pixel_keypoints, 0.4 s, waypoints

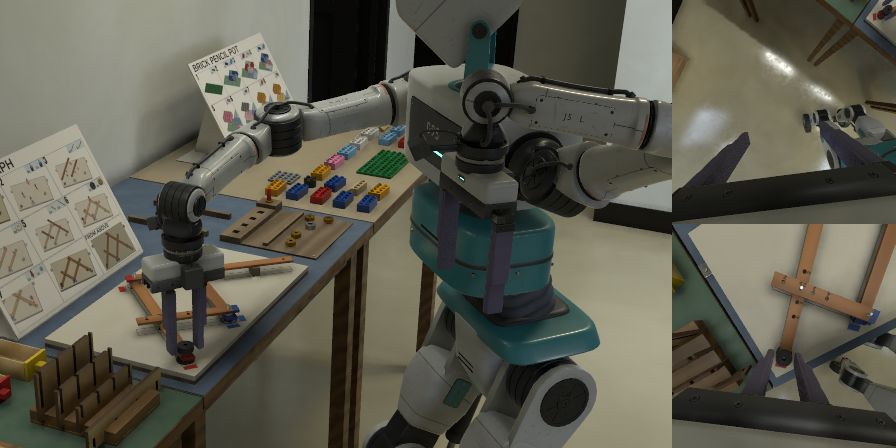R -257 203 1792, -4 92 39, 86 -17 49, 37. L 180 78 1431, -4 92 39, -35 -38 86, 128. Base. Camera 942, 4 -92 -39

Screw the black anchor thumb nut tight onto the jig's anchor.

R348581501345688493354664507
